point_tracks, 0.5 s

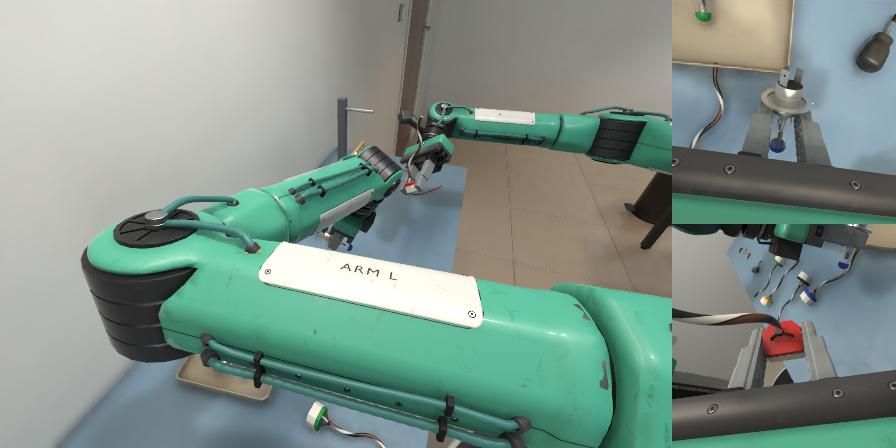R 169 -82 691, -43 81 -39, -56 11 82, 31. L 0 34 693, -32 58 74, 31 -68 67, 20. Camera 1353, -1 -79 -62
0: (428.6, 146.5, 0.738)
1: (420.8, 183.2, 0.670)
2: (403.1, 187.9, 0.712)
10: (355.2, 204.5, 0.604)
11: (337.8, 232.2, 0.706)
12: (332.2, 245.2, 0.680)

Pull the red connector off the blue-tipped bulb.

0: (428.4, 146.6, 0.738)
1: (415.0, 184.8, 0.682)
2: (408.2, 186.7, 0.699)
10: (292.9, 207.8, 0.621)
11: (287.1, 241.1, 0.715)
12: (284.3, 247.8, 0.700)
